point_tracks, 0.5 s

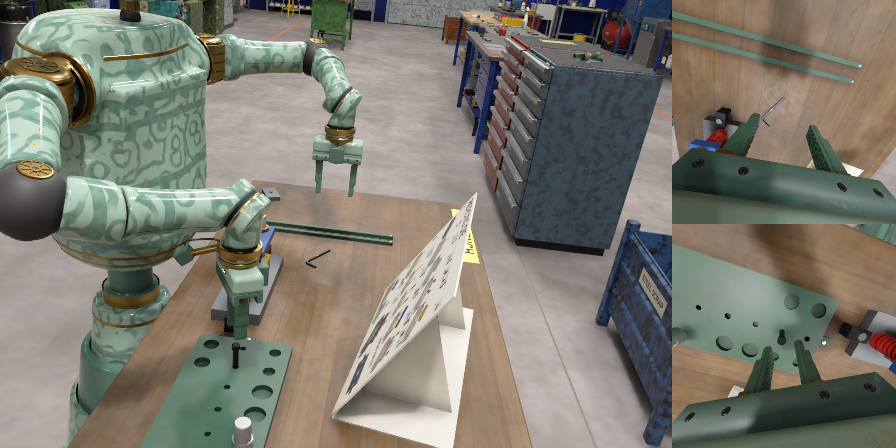R -163 167 965, -10 90 41, -41 -42 81, 29. L -3 -82 1381, -8 91 40, 99 12 -6, 66. Base. Camera 663, 9 -91 -42
0: (238.4, 260.1, 0.916)
1: (240.1, 332.7, 0.945)
2: (232.0, 315.9, 0.985)
10: (338.1, 138.8, 1.332)
11: (351.8, 190.2, 1.378)
12: (315.8, 186.1, 1.383)
base: (0.000, 0.000, 0.000)

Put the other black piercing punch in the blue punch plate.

0: (238.1, 266.6, 0.916)
1: (240.0, 339.1, 0.945)
2: (231.9, 322.3, 0.986)
10: (338.3, 138.9, 1.333)
11: (351.9, 190.3, 1.379)
12: (315.9, 186.1, 1.384)
